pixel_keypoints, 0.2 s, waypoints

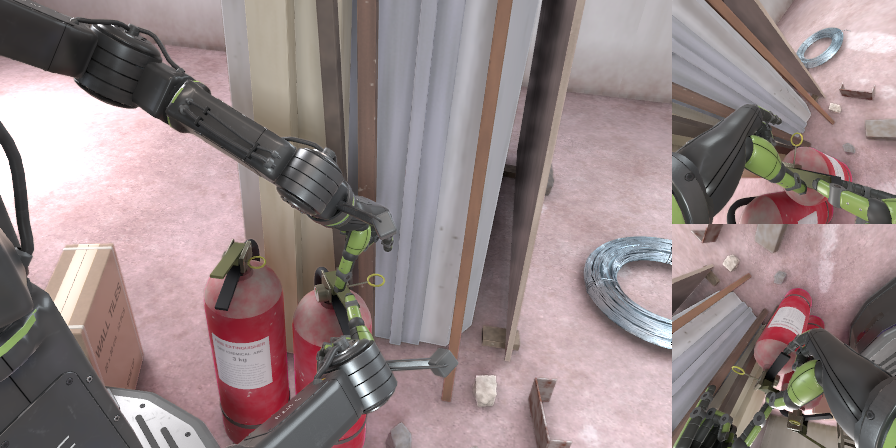R 21 145 883, -11 -55 83, 2 83 55, 46, tips 15 5 124, 16 89 126, 6 44 74, -10 40 66, -22 39 59. L 44 59 911, -2 78 62, -64 47 -61, 71, tips 15 12 123, 15 -104 124, 6 -44 74, -10 -40 66, -22 -39 60. Camera 1060, 1 -79 -61

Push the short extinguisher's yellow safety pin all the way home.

R524741503512622505513670501t500498500i500495500m500500500r500500500l501500499 L530461504505577508546539498t500499500i500501500m500500500r500500500l500500500
